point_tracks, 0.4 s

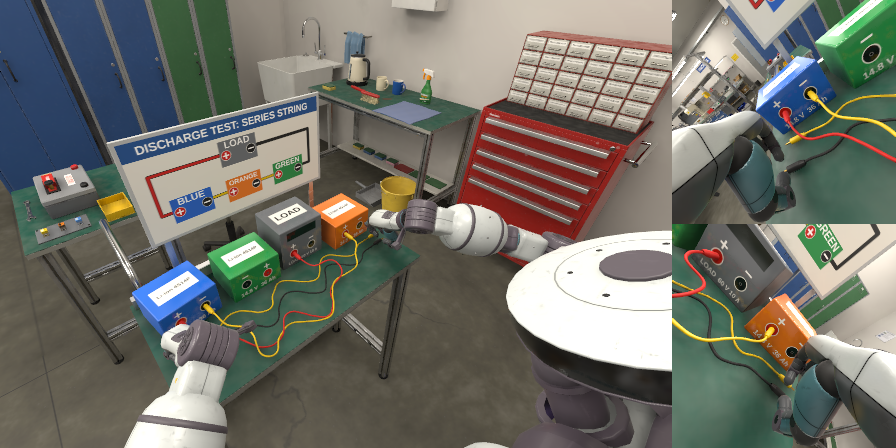R 157 51 1148, 8 55 83, -70 -56 45, 9, tips 24 37 133, 26 79 135, 9 54 93. L -348 336 785, -18 80 57, 80 46 -39, 9, tips 24 -37 133, 26 -79 135, 9 -54 92. Base. Camera 1571, 1 -79 -61
0: (381.7, 218.2, 1.049)
1: (383.7, 240.3, 1.142)
2: (377.4, 235.4, 1.154)
3: (0.024, 0.037, 0.133)
4: (0.026, 0.079, 0.135)
5: (0.009, 0.054, 0.093)
10: (183.3, 334.7, 0.716)
11: (191.2, 369.5, 0.779)
12: (183.5, 361.8, 0.790)
13: (0.024, -0.037, 0.133)
14: (0.026, -0.079, 0.135)
15: (0.009, -0.054, 0.092)
base: (0.000, 0.000, 0.000)

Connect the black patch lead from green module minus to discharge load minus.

0: (381.6, 219.0, 1.053)
1: (383.8, 241.1, 1.146)
2: (377.6, 236.2, 1.159)
3: (0.024, 0.038, 0.133)
10: (183.7, 334.8, 0.720)
11: (191.4, 369.8, 0.783)
12: (183.7, 362.3, 0.794)
13: (0.024, -0.038, 0.133)
14: (0.026, -0.079, 0.136)
15: (0.009, -0.055, 0.092)
